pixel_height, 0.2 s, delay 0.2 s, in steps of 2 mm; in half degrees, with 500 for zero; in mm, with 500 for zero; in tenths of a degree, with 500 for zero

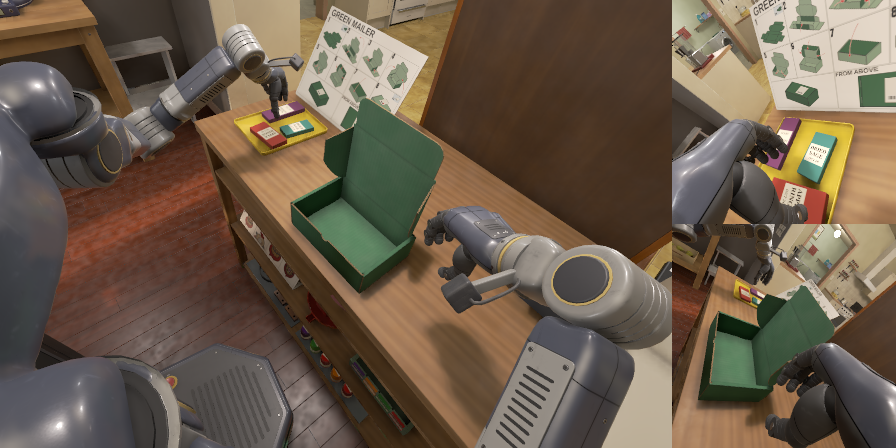R 187 396 271, -5 97 23, -20 -24 95, 36, tips 15 21 124, 21 73 126, 4 72 125, -13 73 122, -28 75 109. L -120 493 818, 10 99 7, -11 8 -99, 65, tips 15 -7 124, 21 -87 126, 4 -87 125, -13 -88 121, -27 -90 109. Base. Camera 1485, 6 77 63, 100 -7 0

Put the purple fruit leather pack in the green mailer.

R438254544500500500501t500500500i500500500m500500500r500500500l500500500 L282085498500446496501t500500501i500500500m500500500r500500500l500500500 B500500500
